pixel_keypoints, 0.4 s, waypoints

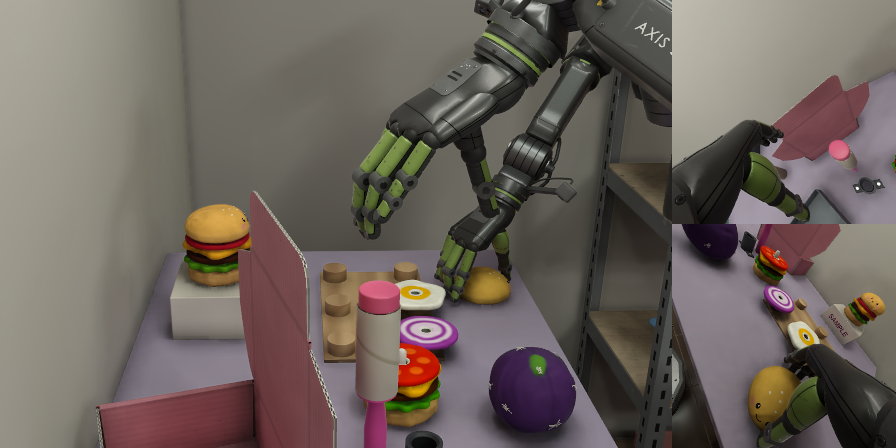R 232 100 1364, -1 93 36, -82 20 -54, 96, tips 16 -15 122, 21 104 125, 4 89 125, -13 85 121, -28 96 107. L 81 -11 739, 0 93 37, 97 -9 24, 96, tips 15 12 123, 21 -106 124, 4 -106 125, -13 -107 122, -28 -104 102. Base. Camera 611, 1 -93 -37

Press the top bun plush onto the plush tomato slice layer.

R646483498661575493620595503t501545504i499476504m500487498r500504500l500498501 L597278500651471500528488500 B500500500
